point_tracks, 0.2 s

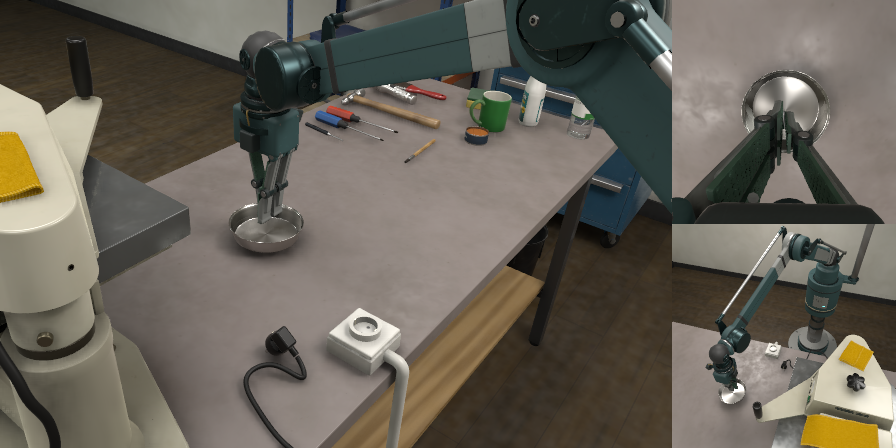R -136 -33 1260, -5 84 54, -80 -36 48, 3. Camera 739, 5 -84 -54
0: (265.3, 151.4, 1.195)
1: (270.3, 208.2, 1.255)
2: (261.6, 204.2, 1.266)

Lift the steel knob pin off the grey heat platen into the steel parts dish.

0: (265.4, 160.2, 1.205)
1: (269.8, 215.9, 1.265)
2: (262.2, 212.4, 1.275)
